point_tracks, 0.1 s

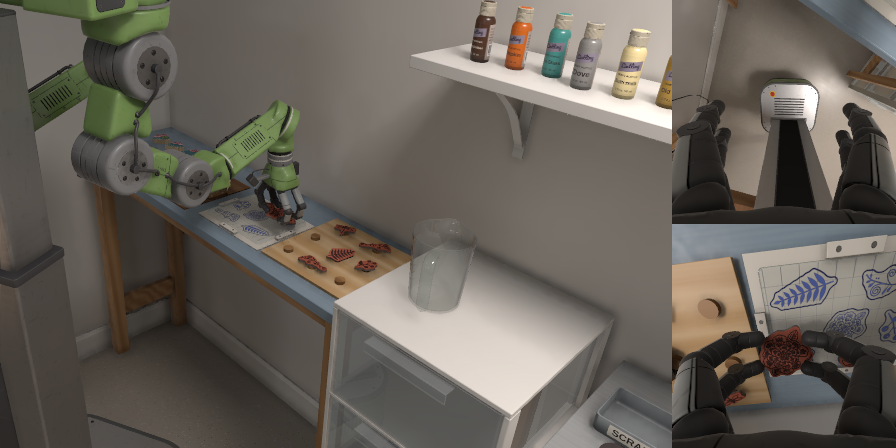R -140 -19 1571, -5 85 52, -65 -42 63, 35, tips 19 -26 131, 18 25 130, -18 26 130, -18 -31 132. L -517 -112 1473, -7 88 47, 94 22 -26, 126, tips 18 74 147, 18 -74 147, -18 -74 147, -18 74 147. Base. Camera 784, 7 -88 -47
0: (278.9, 171.9, 1.509)
1: (285.3, 220.0, 1.554)
2: (271.9, 210.7, 1.589)
3: (0.019, -0.026, 0.131)
4: (0.018, 0.025, 0.130)
5: (-0.018, 0.026, 0.130)
6: (-0.018, -0.031, 0.132)
10: (106.9, 125.4, 1.416)
11: (139.1, 181.0, 1.454)
12: (85.3, 168.5, 1.492)
13: (0.018, 0.074, 0.147)
14: (0.018, -0.074, 0.147)
15: (-0.018, -0.074, 0.147)
16: (-0.018, 0.074, 0.147)
base: (0.000, 0.000, 0.000)

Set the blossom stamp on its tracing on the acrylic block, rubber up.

0: (265.5, 166.6, 1.546)
1: (268.0, 213.9, 1.588)
2: (261.3, 207.0, 1.618)
3: (0.019, -0.020, 0.128)
4: (0.018, 0.017, 0.127)
5: (-0.018, 0.017, 0.127)
6: (-0.018, -0.023, 0.130)
